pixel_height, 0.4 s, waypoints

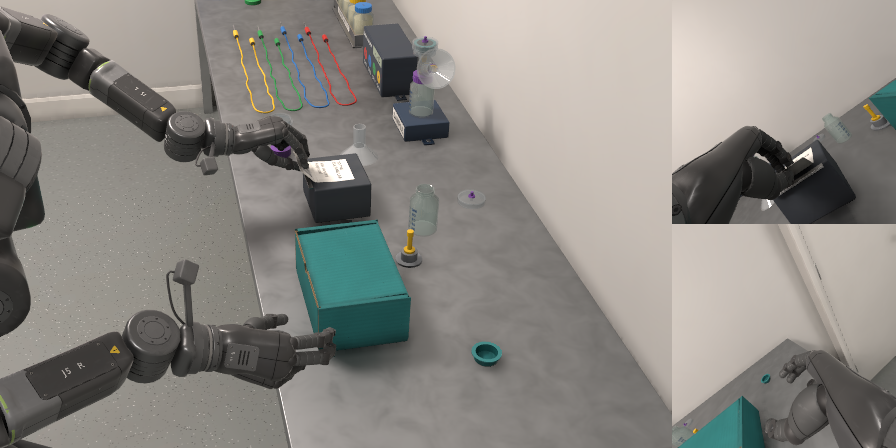R -42 842 974, 50 38 78, 84 0 -54, 60, tips 15 10 125, 24 84 126, 6 84 125, -10 40 66, -22 39 59. L -65 908 1526, 65 74 16, -72 67 -16, 0, tips 15 -42 124, 24 -53 125, 6 -53 125, -9 -40 61, -21 -40 55. Base. Camera 1009, 0 57 82, 100 0 0

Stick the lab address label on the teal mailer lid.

R302329167500500500501t500500500i500500500m500500500r500500500l501500499 L308135157499501501500t502488494i498508497m500508496r499499496l500499497 B500501500
